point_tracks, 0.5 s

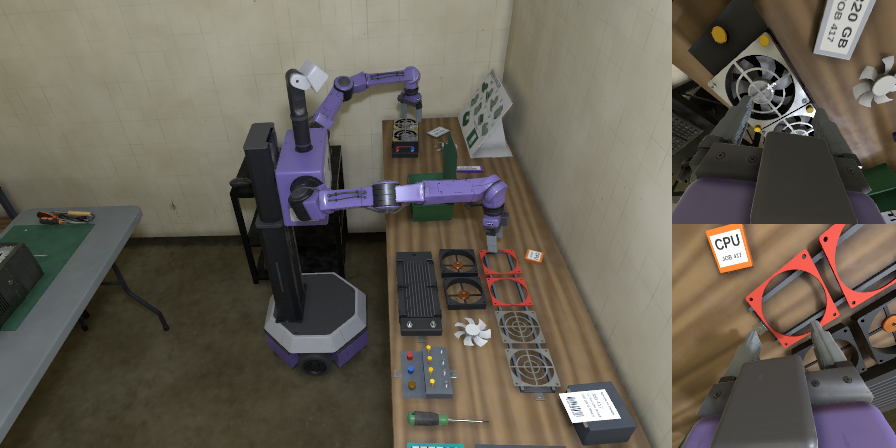R 544 59 1598, 23 81 54, -47 57 -67, 72. L 372 -530 2318, 10 78 61, 60 45 -66, 88. Base. Camera 1964, -8 -78 -62
0: (492.7, 211.2, 1.534)
1: (497.6, 232.3, 1.629)
2: (491.1, 248.5, 1.567)
10: (410.3, 92.8, 2.244)
11: (418.1, 119.2, 2.282)
12: (402.5, 112.8, 2.354)
base: (0.000, 0.000, 0.000)

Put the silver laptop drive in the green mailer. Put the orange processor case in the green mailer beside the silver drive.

0: (492.6, 211.1, 1.534)
1: (497.6, 232.3, 1.629)
2: (491.0, 248.5, 1.567)
10: (410.1, 91.6, 2.255)
11: (417.6, 118.0, 2.294)
12: (401.9, 111.5, 2.364)
